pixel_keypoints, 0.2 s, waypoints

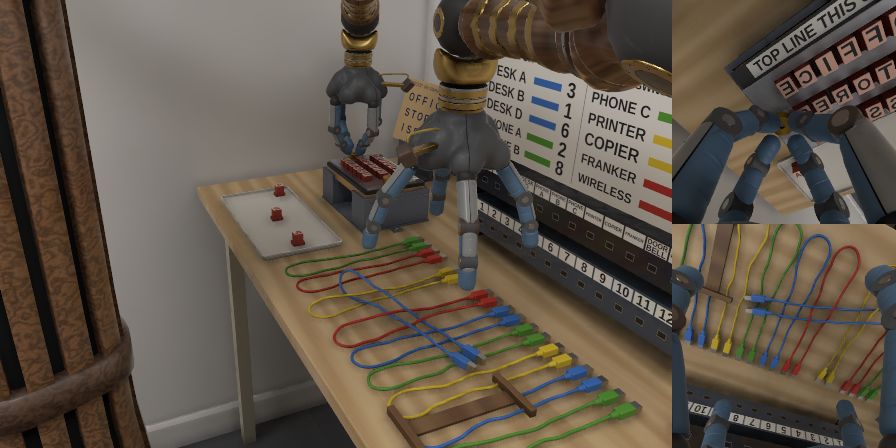R 157 18 849, 0 91 42, -2 -42 91, 195, tips 0 -110 179, 110 0 179, 0 110 179, -110 0 179. L 42 -178 1400, -3 89 45, 59 37 -72, 18, tips 0 19 179, 18 0 179, 0 -19 179, -19 0 179. Camera 550, 0 -91 -42

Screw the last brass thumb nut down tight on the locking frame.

R620393500t500500500i500500500m500500500r500500500 L521303501527384503509378498t500500499i500500500m500501500r500500500
